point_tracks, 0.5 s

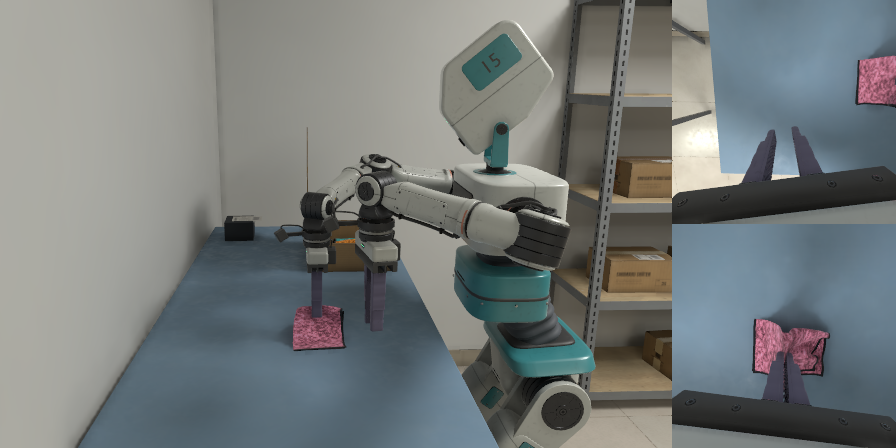R -46 209 1425, -1 97 24, -7 -24 97, 3. L 73 187 1147, -1 97 24, -22 -23 95, 28. Base. Camera 611, 0 -97 -24
0: (315.7, 262.5, 1.396)
1: (316.0, 312.0, 1.414)
2: (315.6, 308.3, 1.436)
10: (374.1, 260.1, 1.119)
11: (369.4, 314.7, 1.170)
12: (376.4, 324.4, 1.124)
base: (0.000, 0.000, 0.000)

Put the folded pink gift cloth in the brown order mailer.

0: (315.4, 238.6, 1.382)
1: (315.7, 288.6, 1.401)
2: (315.4, 285.7, 1.421)
